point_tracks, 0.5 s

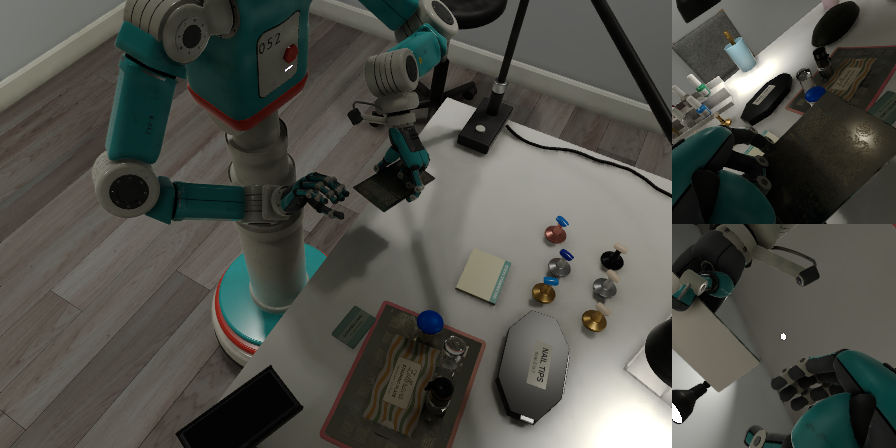R 6 -27 767, 80 46 -39, 9 -73 -68, 27, tips 10 13 82, 14 50 83, 3 49 82, -8 50 81, -18 51 72. L 85 -51 801, -29 78 55, -69 -57 45, 31, tips 11 -3 76, 10 -58 76, 4 -29 43, -6 -27 39, -14 -27 35. Camera 1469, 0 -61 -79
0: (273.9, 167.3, 0.813)
1: (337.6, 215.8, 0.783)
2: (340.8, 190.5, 0.751)
3: (0.010, 0.013, 0.082)
4: (0.014, 0.050, 0.083)
5: (0.003, 0.049, 0.082)
6: (-0.008, 0.050, 0.081)
7: (-0.018, 0.051, 0.072)
10: (424.6, 114.8, 0.735)
11: (380.7, 178.9, 0.812)
12: (406.5, 197.8, 0.790)
13: (0.011, -0.003, 0.076)
14: (0.010, -0.058, 0.076)
15: (0.004, -0.029, 0.043)
16: (-0.006, -0.027, 0.039)
17: (-0.014, -0.027, 0.035)

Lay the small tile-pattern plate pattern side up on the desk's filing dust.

0: (284.3, 158.8, 0.781)
1: (328.5, 231.1, 0.802)
2: (340.2, 222.6, 0.760)
7: (-0.019, 0.051, 0.072)
10: (448.4, 126.0, 0.789)
11: (408.3, 187.7, 0.865)
12: (434.4, 202.9, 0.845)
13: (0.011, -0.004, 0.076)
14: (0.010, -0.057, 0.076)
16: (-0.007, -0.027, 0.039)
